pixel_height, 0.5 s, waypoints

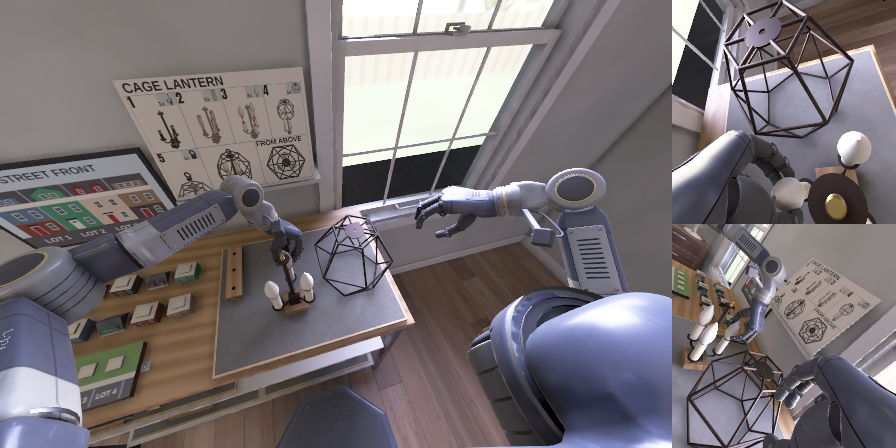R 222 394 348, -32 94 14, -86 -35 37, 36, tips 15 21 124, 23 72 125, 6 72 125, -10 40 66, -21 39 59. L -140 530 352, -17 93 -33, -72 -35 -60, 27, tips 15 -25 124, 24 -68 125, 6 -67 125, -10 -41 57, -21 -41 52. Base. Camera 707, 0 74 68, 100 0 0

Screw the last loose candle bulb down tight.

R430227313500500500499t500500500i500500500m500500500r500500500l500500499 L285259176500620500485t501478494i499512497m500510497r499497498l500499500
